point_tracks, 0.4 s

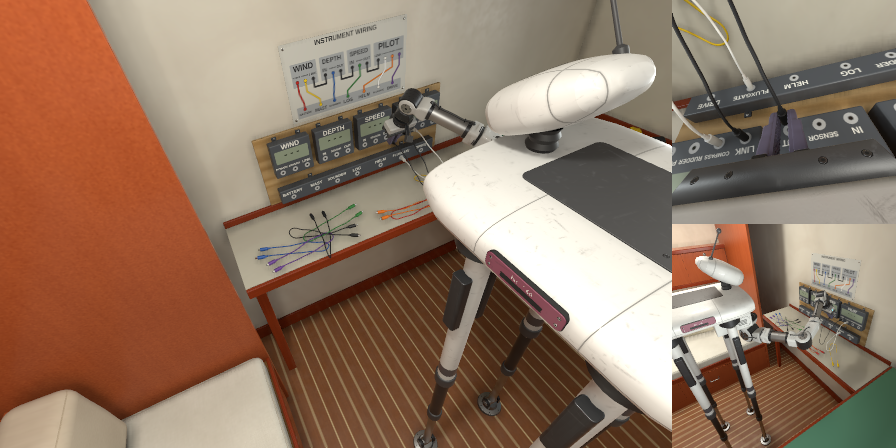R 218 -325 1354, -12 34 93, -90 36 -25, 12. Base. Camera 1705, -11 -72 -68
0: (400.3, 120.0, 1.242)
1: (394.7, 137.8, 1.358)
2: (387.7, 140.3, 1.351)
base: (0.000, 0.000, 0.000)

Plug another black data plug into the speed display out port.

0: (396.9, 118.4, 1.257)
1: (390.4, 136.4, 1.371)
2: (386.0, 137.9, 1.367)
